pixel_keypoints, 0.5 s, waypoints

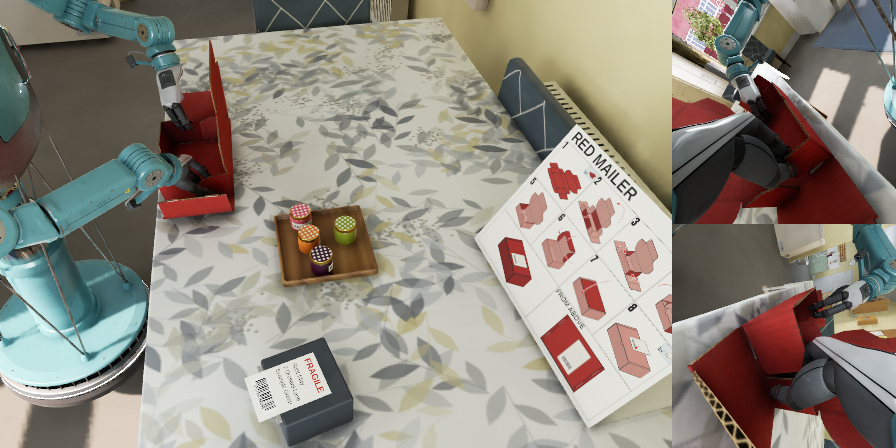R -285 -75 1203, 56 49 67, -20 -70 68, 0, tips 17 40 124, 23 52 125, 5 53 125. L -374 -246 1327, 21 65 73, -22 -69 69, 0, tips 14 -39 124, 22 -50 125, 4 -53 126. Base. Camera 831, -1 -70 -71

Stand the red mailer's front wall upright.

R323424517374459506374450505t503521491i497485494m500493497 L329293503350349503350356503t505477491i497514493m501510495 B500499500
